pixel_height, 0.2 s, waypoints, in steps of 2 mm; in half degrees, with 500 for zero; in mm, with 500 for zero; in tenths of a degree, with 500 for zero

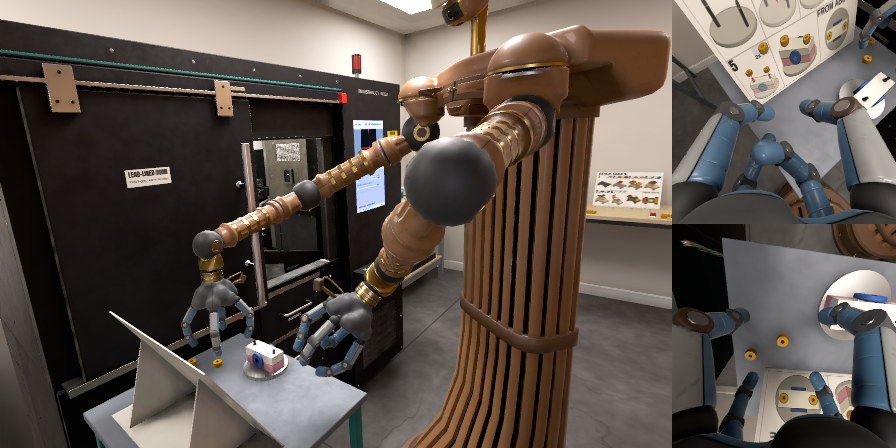R -372 544 986, 0 100 -1, 21 -1 -98, 131, tips 0 -75 179, 76 0 179, 0 76 179, -76 0 179. L -80 483 756, -69 71 -15, -64 -50 59, 56, tips 0 44 182, 32 0 179, 0 -32 179, 26 0 113. Base. Camera 1492, -1 22 98, 100 5 0

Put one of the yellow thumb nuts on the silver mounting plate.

R219337472500501501501t500500500i501500500m500500500r500500500 L312357504500500500501t500501500i500500500m499499500r500500500
